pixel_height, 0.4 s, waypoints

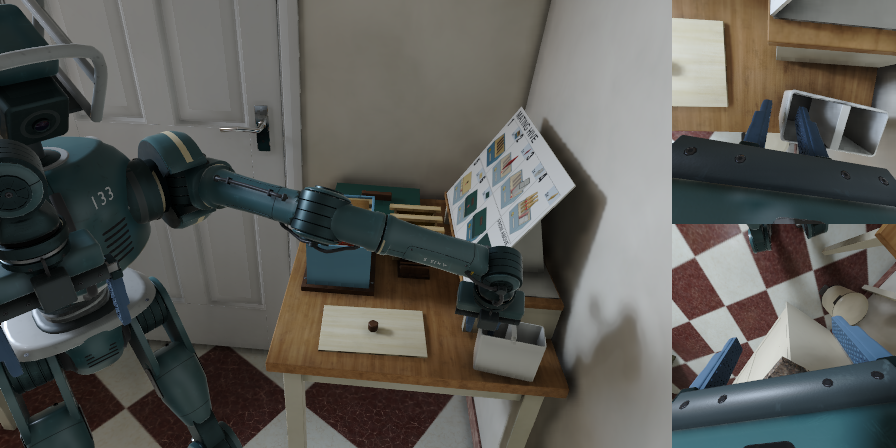R -305 418 394, 0 100 0, 75 0 66, 110. L 290 666 666, 9 94 33, 97 0 -26, 30. Base. Camera 762, 1 54 84, 100 -1 0

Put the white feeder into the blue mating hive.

L479325095500500500470 B500500500
